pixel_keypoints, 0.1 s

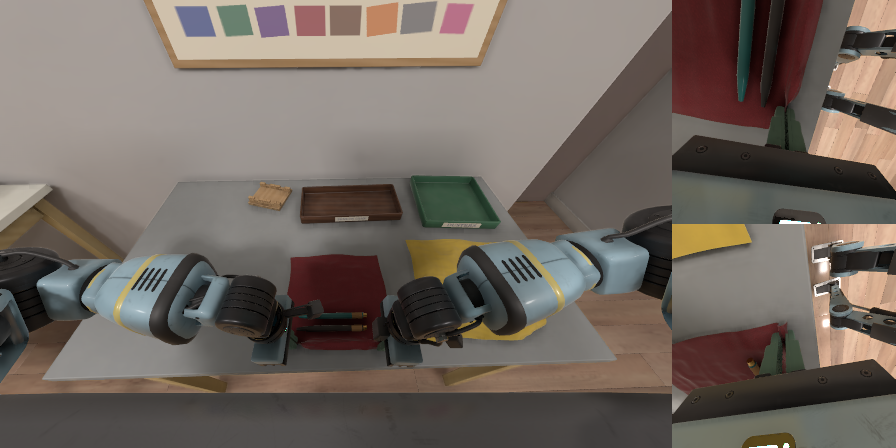R 100 257 485, -16 64 75, -1 76 -65, 7. L -97 256 486, 16 65 74, -1 75 -66, 2. Base. Head 0 49. Camera 548, 0 -66 -75

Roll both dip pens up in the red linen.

R566650506544664508547689499 L435648507455681509455669500 B500500500 E500500
